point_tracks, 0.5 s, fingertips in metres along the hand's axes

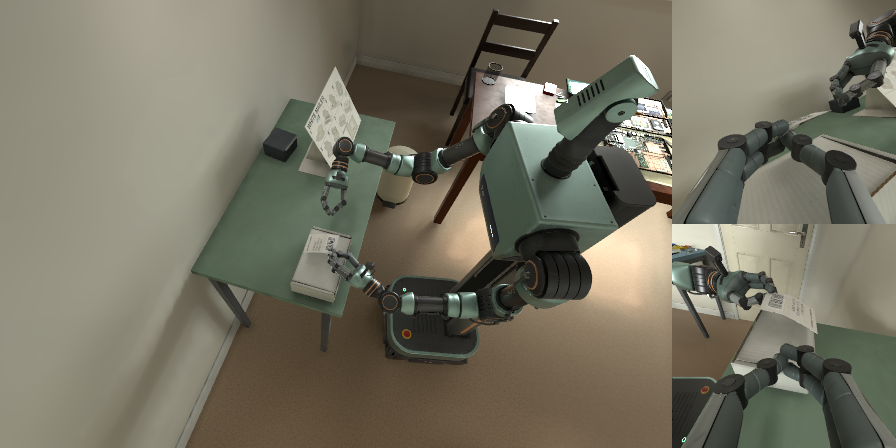R -16 -46 1153, -18 98 -8, -98 -19 -12, 0, tips 0 -4 145, 12 4 146, -12 6 146. L -7 100 1068, -75 -64 18, 54 -42 73, 0, tips 0 5 144, 12 -3 146, -12 -6 145. Base. Camera 1906, 5 -53 -84
0: (336.6, 177.8, 1.162)
1: (333.2, 210.7, 1.154)
2: (327.8, 209.7, 1.151)
3 thumb: (0.000, -0.004, 0.145)
4 index: (0.012, 0.004, 0.146)
5 middle: (-0.012, 0.006, 0.146)
10: (360.5, 277.2, 1.046)
11: (334.7, 251.6, 1.075)
12: (331.4, 254.5, 1.061)
13 thumb: (0.000, 0.005, 0.144)
14 index: (0.012, -0.003, 0.146)
15 middle: (-0.012, -0.006, 0.145)
base: (0.000, 0.000, 0.000)

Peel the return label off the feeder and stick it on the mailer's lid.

0: (330.1, 193.3, 1.140)
1: (326.7, 227.1, 1.132)
2: (321.1, 226.0, 1.129)
3 thumb: (0.000, -0.002, 0.145)
4 index: (0.012, 0.002, 0.145)
5 middle: (-0.012, 0.005, 0.145)
10: (360.1, 280.7, 1.070)
11: (336.0, 255.0, 1.107)
12: (332.6, 257.6, 1.092)
13 thumb: (0.000, 0.002, 0.143)
14 index: (0.012, 0.000, 0.145)
15 middle: (-0.012, -0.005, 0.145)
